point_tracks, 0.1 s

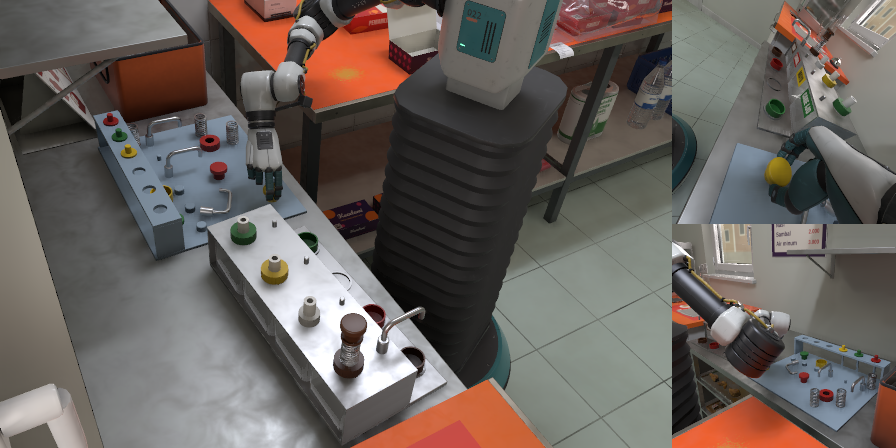R -147 -82 1536, -7 74 67, 19 67 -72, 35, tips 15 23 124, 24 73 125, 6 72 125, -10 42 56, -22 42 51. Base. Camera 1834, 7 -74 -67
0: (270.3, 143.1, 1.455)
1: (268.7, 179.1, 1.555)
2: (271.7, 194.3, 1.516)
3: (0.015, 0.023, 0.124)
4: (0.024, 0.073, 0.125)
5: (0.006, 0.072, 0.125)
6: (-0.010, 0.042, 0.056)
7: (-0.022, 0.042, 0.051)
base: (0.000, 0.000, 0.000)

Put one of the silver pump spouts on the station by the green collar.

0: (269.8, 143.5, 1.456)
1: (268.6, 181.4, 1.551)
2: (270.8, 192.6, 1.522)
3: (0.017, 0.042, 0.120)
4: (0.022, 0.062, 0.123)
5: (0.006, 0.064, 0.123)
6: (-0.011, 0.042, 0.056)
7: (-0.022, 0.042, 0.050)
